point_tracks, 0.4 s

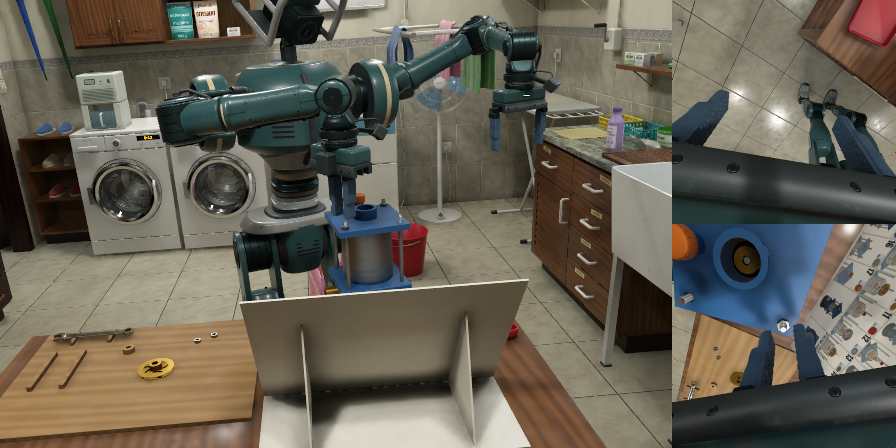R 14 -25 1095, 6 94 33, 68 20 -71, 22. L 413 -187 1367, 6 94 33, -92 18 -35, 110. Base. Camera 1463, -6 -94 -33
0: (338.5, 144.5, 1.055)
1: (334.9, 207.2, 1.110)
2: (350.6, 211.5, 1.081)
10: (518.4, 87.3, 1.328)
11: (492.7, 144.7, 1.344)
12: (539.2, 137.2, 1.390)
base: (0.000, 0.000, 0.000)

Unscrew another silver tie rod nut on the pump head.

0: (338.8, 154.7, 1.062)
1: (335.9, 216.7, 1.115)
2: (350.1, 220.8, 1.088)
10: (518.2, 87.2, 1.328)
11: (492.6, 144.7, 1.344)
12: (539.1, 137.1, 1.390)
